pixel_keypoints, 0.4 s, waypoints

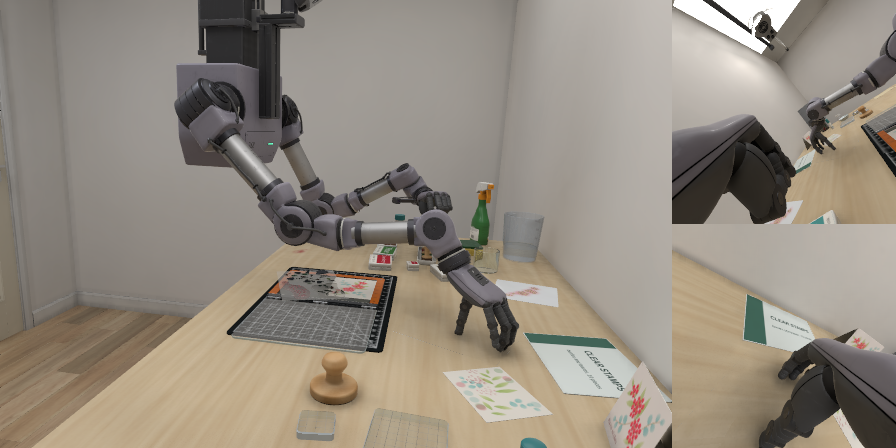R 284 214 908, -2 98 20, 79 14 -60, 70, tips 14 1 126, 24 81 126, 5 92 125, -15 92 122, -37 91 108. L 278 -1 1316, 9 84 -54, -14 55 82, 0, tips 21 -44 81, 20 -46 124, 5 -44 75, -11 -40 66, -27 -38 60. Base. Camera 400, 3 -98 -20

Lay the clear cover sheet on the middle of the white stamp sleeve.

R648576501619653504668674499t502498496i501511500m500501500r500501500l500500500 L589447500596501500598495500t501501499i500499501m500500500r500500500l500500501 B500500500
